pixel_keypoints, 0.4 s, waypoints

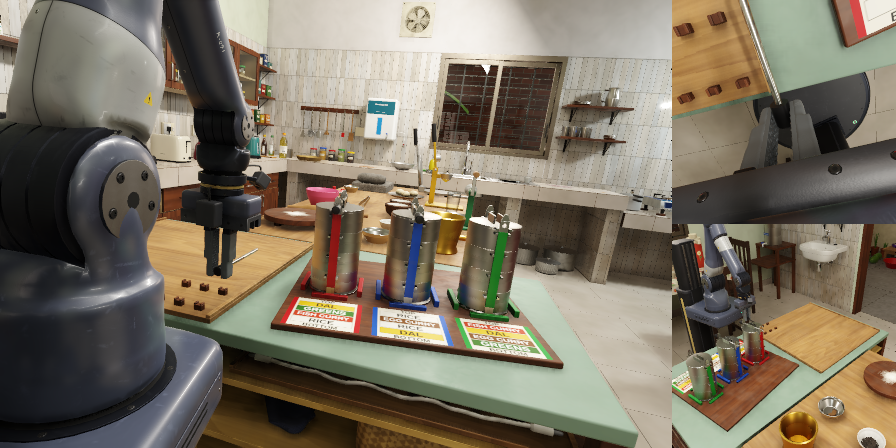R -184 70 619, -10 97 22, 96 15 -23, 14. Base. Camera 316, 9 -97 -22

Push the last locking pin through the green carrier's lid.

R455353426441476428458480431 B500500500
